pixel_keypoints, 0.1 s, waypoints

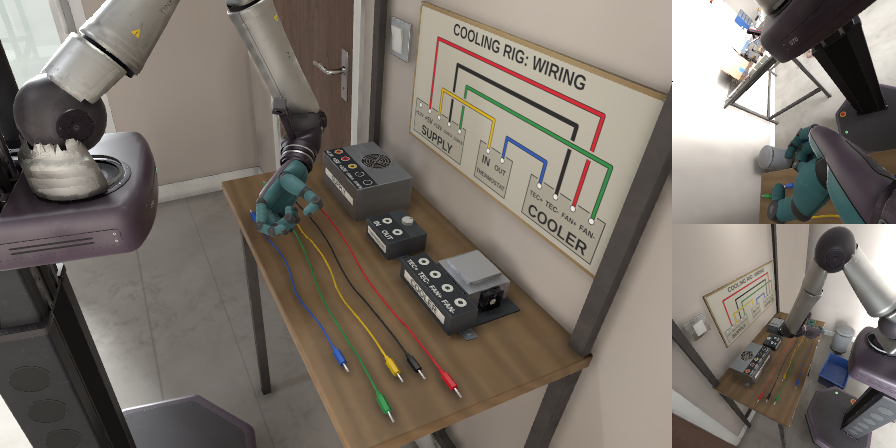R -66 4 818, 44 68 -59, -84 55 0, 24, tips 16 17 108, 17 68 108, 6 43 74, -10 40 66, -21 39 60. Base. Camera 660, 0 -81 -58

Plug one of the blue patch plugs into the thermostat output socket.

R428425503463491509448508517t501510498i500498500m500501500r500500500l499499500 B500500500
